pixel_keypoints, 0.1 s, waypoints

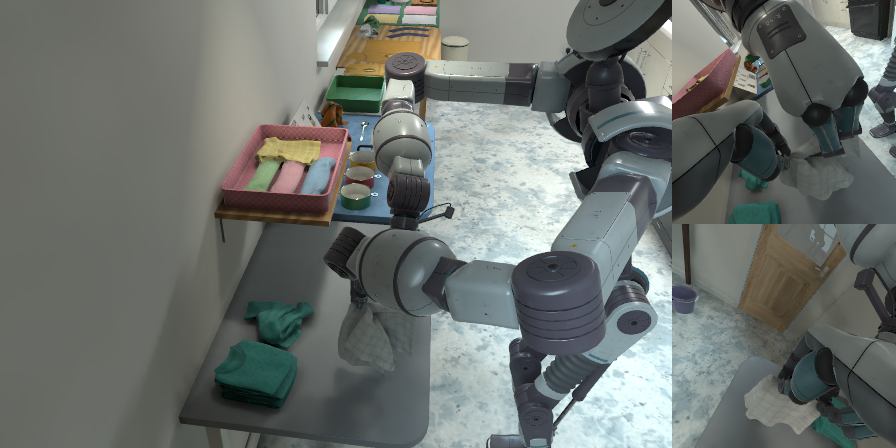R 160 178 1338, 1 83 56, -24 54 -80, 0, tips 19 51 152, 26 68 154, 6 63 152. L 59 180 1354, 1 83 55, -8 55 -83, 0, tips 20 -51 151, 28 -69 154, 6 -65 152. Base. Camera 1892, -1 -83 -56

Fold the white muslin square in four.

R577568498575625498573633498t506526488i503480491m500495497 L532568497531632497531624497t505474488i501519492m500505498 B500500500
